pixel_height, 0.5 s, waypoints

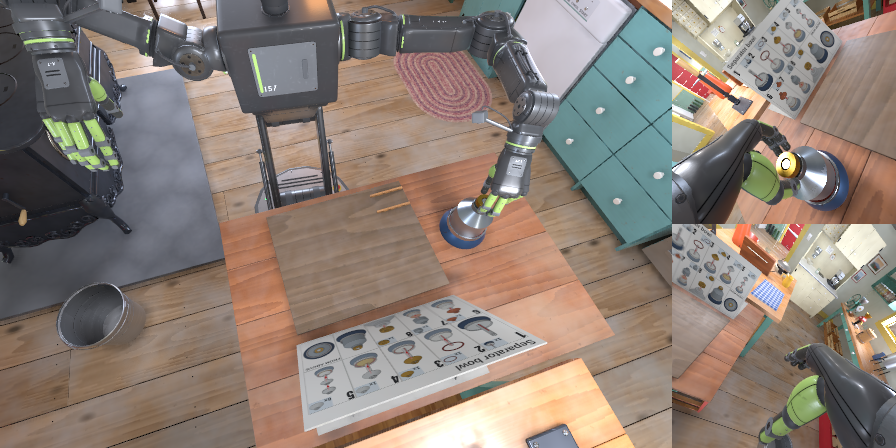R -388 444 389, 0 100 0, 19 0 -98, 96, tips 15 -12 123, 21 106 124, 4 106 125, -13 107 122, -28 104 102. L 374 665 397, 0 100 0, 21 0 98, 41, tips 16 -18 125, 24 -75 126, 5 -73 125, -10 -42 57, -22 -41 52. Base. Camera 827, 1 90 44, 100 -1 0

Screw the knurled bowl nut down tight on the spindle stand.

R112136383500500500500 L484199161500396501501t500501500i500500500m501498500r500501507l501502507 B500500500
